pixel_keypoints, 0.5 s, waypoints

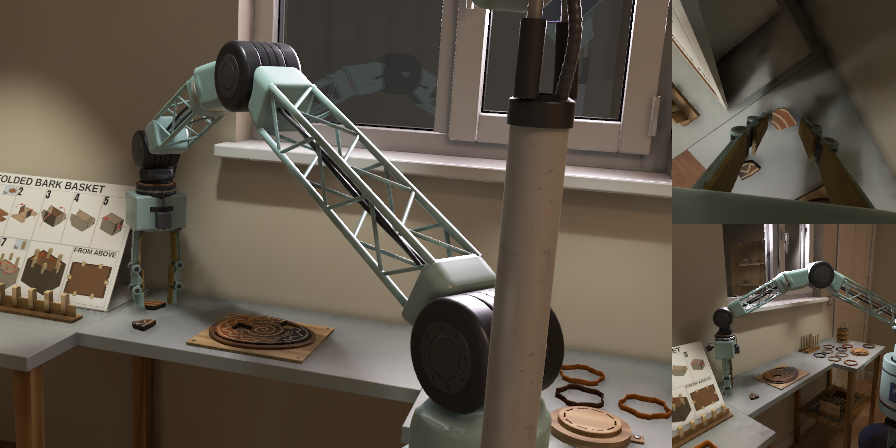R -413 164 1828, -4 98 20, 86 -7 50, 62. Base. Camera 586, 5 -98 -21

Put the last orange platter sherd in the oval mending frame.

R321527500307606502334601497 B500500500
